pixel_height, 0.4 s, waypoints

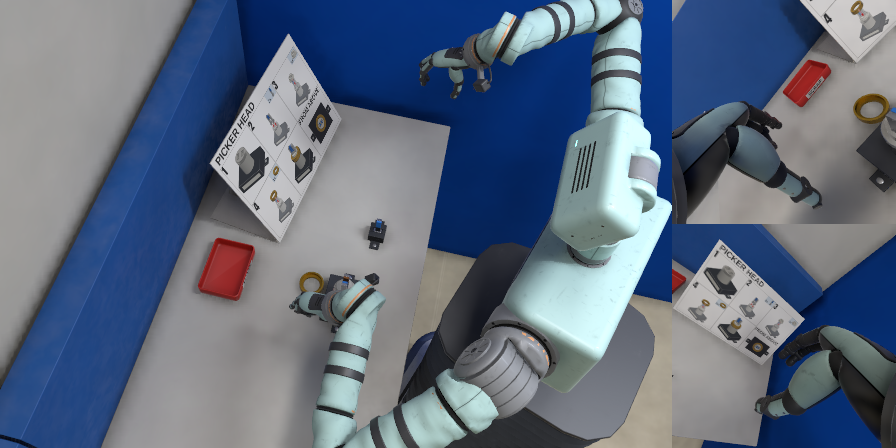R 238 978 870, 0 100 0, -84 0 55, 54, tips 12 6 105, 18 72 106, 4 73 105. L -11 1239 477, 0 100 1, 94 0 -35, 59, tips 13 9 104, 13 -89 104, 5 -37 68. Base. Camera 1397, 2 87 49, 100 -3 0

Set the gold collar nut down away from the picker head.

R438086419500500500501t500500500i500500500m500500500 L312313157501502500496t500497501i500505501m500501494 B500500500
